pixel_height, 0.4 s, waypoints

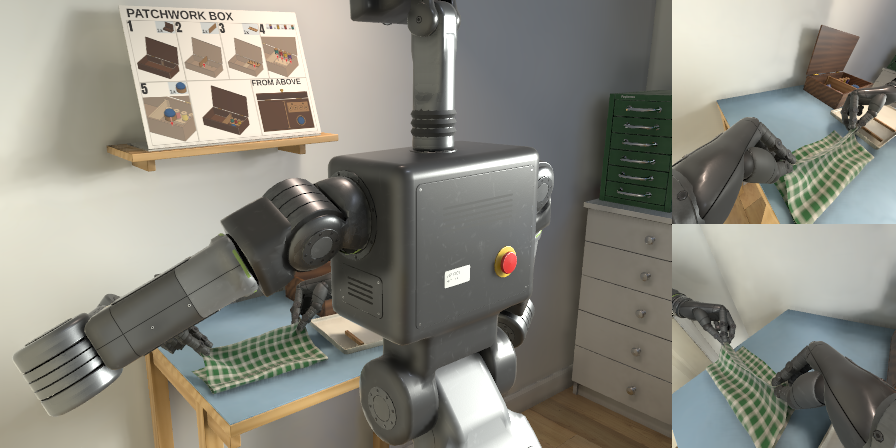R -90 538 1191, -40 71 -58, -83 0 56, 0, tips 14 40 125, 25 48 125, 5 48 126, -10 43 56, -22 42 51. L -270 536 1083, 70 69 20, 26 2 -96, 0, tips 12 -40 125, 23 -46 124, 2 -48 126, -10 -43 56, -22 -42 51. Base. Camera 604, 0 26 97, 100 2 0

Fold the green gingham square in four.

R296325057496500497500t502520493i497492497m500490495r500500500l500500500 L202349058495500497500t504479492i498507497m503509495r499500501l500500500 B500500500
